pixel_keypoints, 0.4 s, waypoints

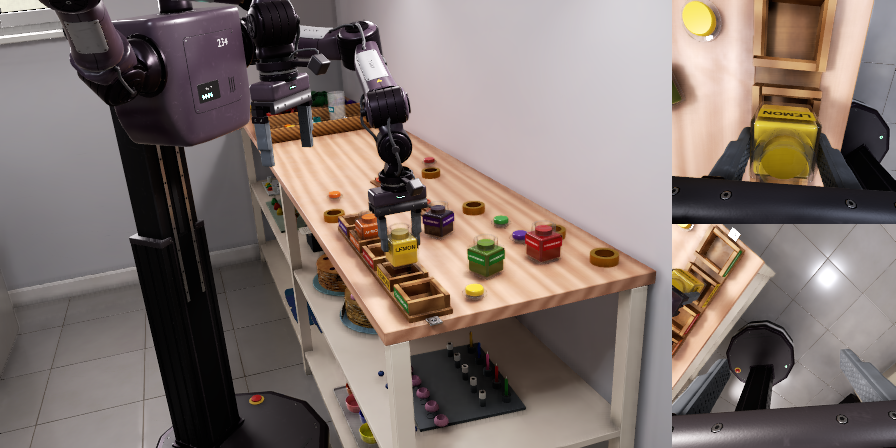R -82 -128 1112, 10 93 36, -50 36 -79, 110. L 134 38 1347, 10 93 36, -96 18 -20, 59. Base. Camera 639, -10 -93 -36

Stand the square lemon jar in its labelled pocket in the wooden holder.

R442284499 L559454503547540504579530503 B500501500
